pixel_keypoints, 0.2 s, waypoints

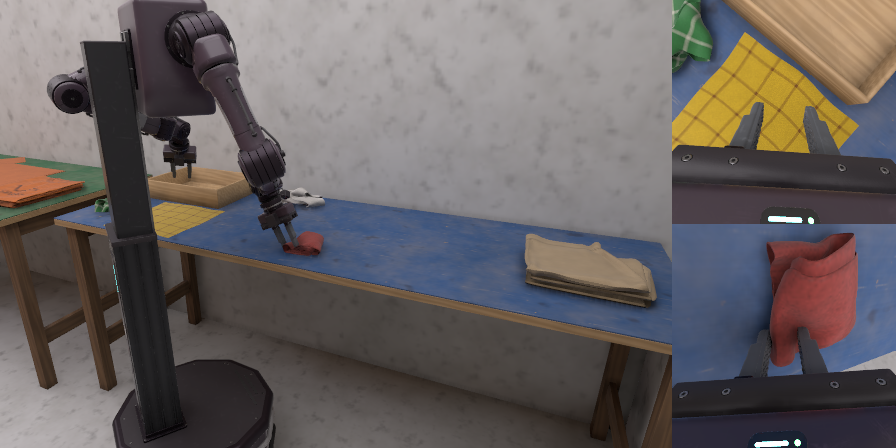R -143 64 1428, 39 90 17, 86 -29 -43, 29. L -578 -187 1714, -17 68 72, 97 1 23, 43. Base. Camera 576, 0 -94 -35

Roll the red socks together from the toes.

R438477499448531499459526501 L344387500 B500500500
